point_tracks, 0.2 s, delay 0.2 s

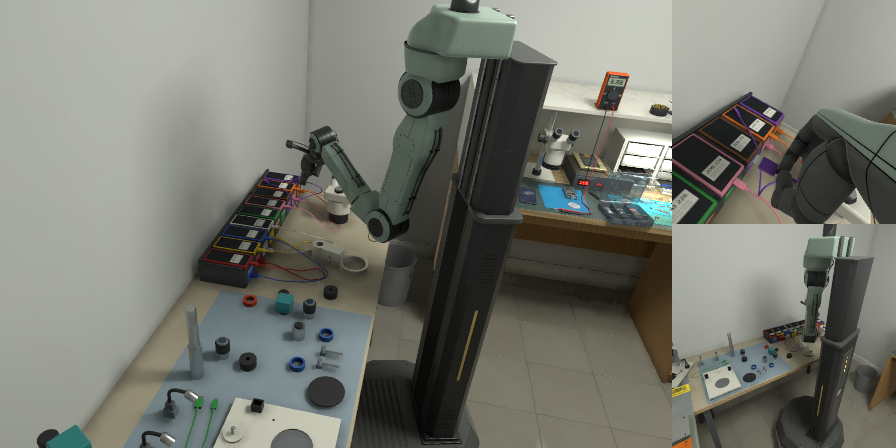R -119 -148 1796, -31 80 51, 9 -51 86, 0, tips 22 45 129, 25 62 131, 8 54 76, -13 52 68. Base. Camera 1745, 6 -85 -52
0: (311.1, 151.9, 1.735)
1: (301.0, 182.6, 1.787)
2: (301.8, 180.2, 1.804)
3: (0.022, 0.045, 0.129)
4: (0.025, 0.062, 0.131)
5: (0.008, 0.054, 0.076)
6: (-0.013, 0.052, 0.068)
base: (0.000, 0.000, 0.000)

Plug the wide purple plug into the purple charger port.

0: (312.5, 163.9, 1.811)
1: (303.4, 192.9, 1.866)
2: (304.7, 190.5, 1.883)
3: (0.023, 0.052, 0.126)
4: (0.027, 0.056, 0.127)
5: (0.008, 0.054, 0.077)
